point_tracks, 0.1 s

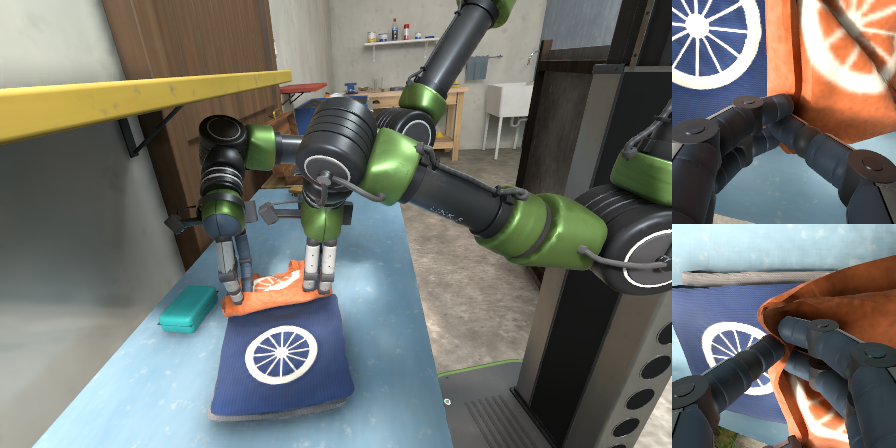R -147 102 494, 13 98 14, -10 -12 99, 0, tips 0 -9 146, 12 5 147, -12 5 147. L -33 89 504, -11 90 41, -13 -42 90, 0, tips 0 0 143, 12 -3 146, -12 -8 146. Base. Camera 389, -6 -90 -43
0: (223.0, 211.9, 0.478)
1: (235.9, 292.8, 0.484)
2: (238.4, 288.5, 0.504)
3: (0.000, -0.009, 0.146)
4: (0.012, 0.005, 0.147)
5: (-0.012, 0.005, 0.147)
10: (321.1, 208.8, 0.455)
11: (313.2, 277.2, 0.513)
12: (314.2, 284.8, 0.495)
13: (0.000, 0.000, 0.143)
14: (0.012, -0.003, 0.146)
15: (-0.012, -0.008, 0.146)
base: (0.000, 0.000, 0.000)

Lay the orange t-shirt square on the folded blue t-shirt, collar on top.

0: (221.2, 217.9, 0.463)
1: (234.4, 301.4, 0.469)
2: (237.1, 296.6, 0.489)
3: (0.000, 0.017, 0.131)
4: (0.012, -0.014, 0.137)
5: (-0.012, -0.015, 0.137)
10: (322.4, 214.9, 0.440)
11: (314.2, 284.7, 0.498)
12: (315.2, 292.8, 0.480)
13: (0.000, -0.018, 0.132)
14: (0.012, 0.013, 0.137)
15: (-0.012, 0.010, 0.138)
